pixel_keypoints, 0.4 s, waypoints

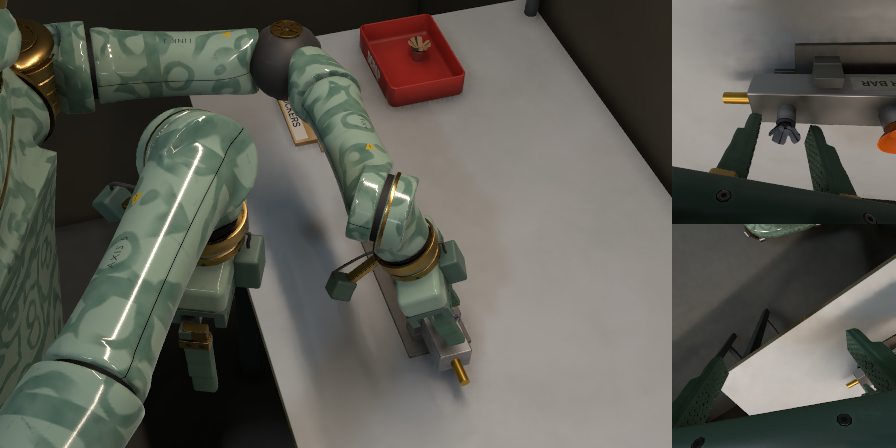R -107 91 897, -1 66 75, 11 -74 66, 110. L 132 107 1130, 41 59 69, -3 -75 66, 42. Base. Camera 992, 1 -66 -75

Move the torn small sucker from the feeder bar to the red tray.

R371519500 L576550501612627489614649512
